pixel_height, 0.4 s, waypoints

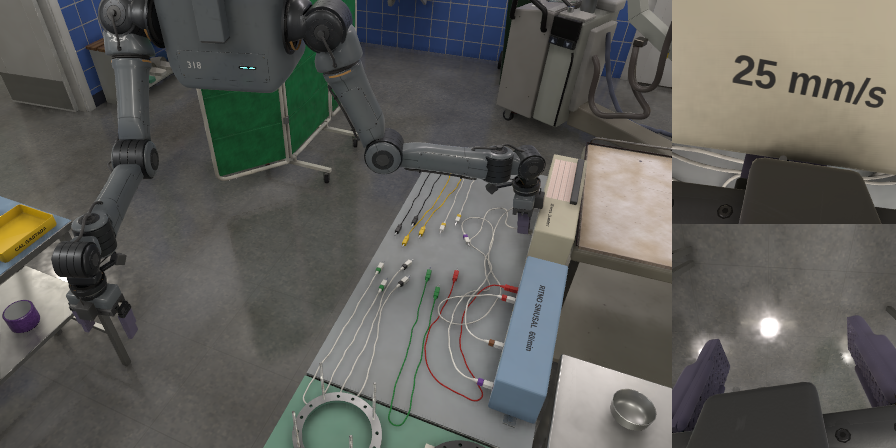R -526 895 726, 0 100 0, -98 0 19, 94. L 488 945 1087, 13 99 -6, -42 0 -91, 11. Base. Camera 996, -2 65 76, 100 3 0

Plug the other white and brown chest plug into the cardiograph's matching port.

R110327101500500500500 L527226054499500498489 B500500500
